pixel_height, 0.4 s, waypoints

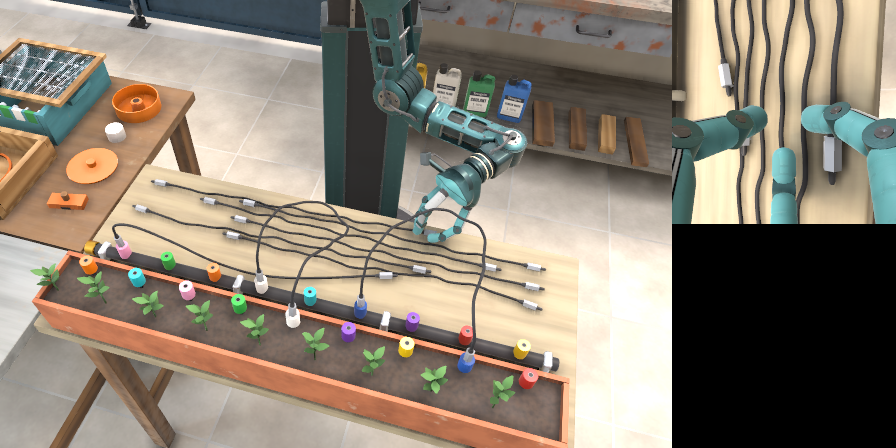R 187 938 745, -57 72 -38, 56 69 46, 30, tips 0 -23 153, 20 12 153, -20 12 152. Base. Camera 982, 0 78 63, 100 0 0

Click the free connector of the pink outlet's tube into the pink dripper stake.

R415252040488514507499t500500500i500500500m499500500 B500500500
